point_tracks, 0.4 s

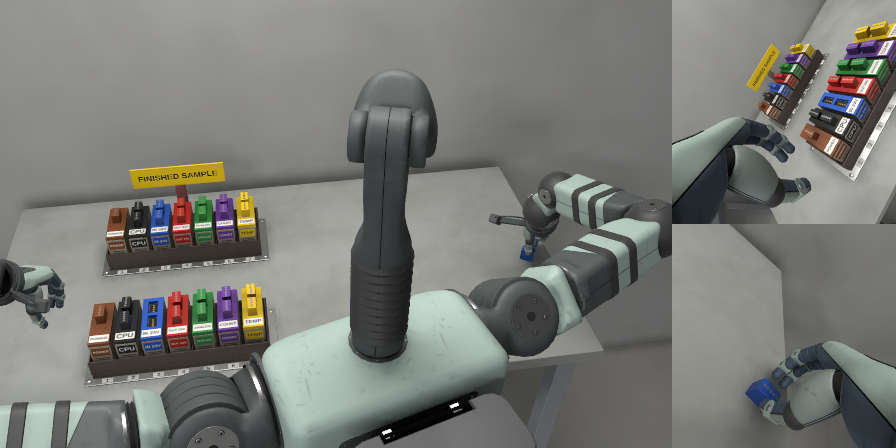R 424 48 1474, 1 76 65, 43 -59 69, 23, tips 12 21 104, 20 57 105, 5 57 105, -9 34 55. L -458 140 1079, 1 76 65, -12 64 -76, 30, tips 13 -18 105, 20 -60 105, 6 -60 105, -9 -34 56. Base. Camera 1873, 0 -77 -64
0: (539.6, 201.9, 1.396)
1: (526.9, 251.1, 1.459)
2: (531.5, 239.1, 1.489)
3: (0.012, 0.021, 0.104)
4: (0.020, 0.057, 0.105)
5: (0.005, 0.057, 0.105)
6: (-0.009, 0.034, 0.055)
10: (25.2, 255.8, 1.001)
11: (40.9, 322.6, 1.060)
12: (54.6, 299.6, 1.098)
13: (0.013, -0.018, 0.105)
14: (0.020, -0.060, 0.105)
15: (0.006, -0.060, 0.105)
16: (-0.009, -0.034, 0.056)
base: (0.000, 0.000, 0.000)

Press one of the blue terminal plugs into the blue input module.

0: (538.6, 206.5, 1.403)
1: (526.5, 253.7, 1.470)
2: (529.9, 244.8, 1.492)
3: (0.013, 0.026, 0.104)
4: (0.020, 0.051, 0.105)
5: (0.005, 0.049, 0.105)
13: (0.013, -0.018, 0.104)
14: (0.020, -0.061, 0.105)
16: (-0.009, -0.034, 0.055)
